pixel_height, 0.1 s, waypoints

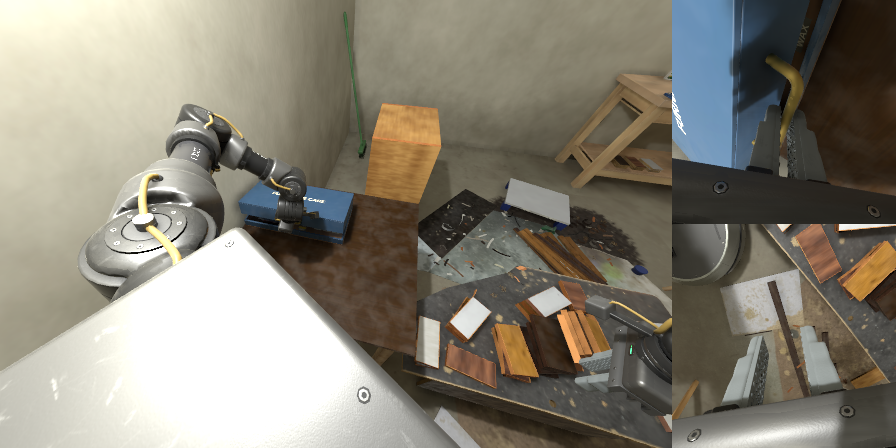R 445 472 52, 0 100 -1, 69 0 72, 29. L -184 653 561, -24 85 48, -22 43 -88, 8. Head 44 50. Camera 765, 0 77 64, 100 0 0

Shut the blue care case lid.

R588373293 L287225092498500502498 E499500
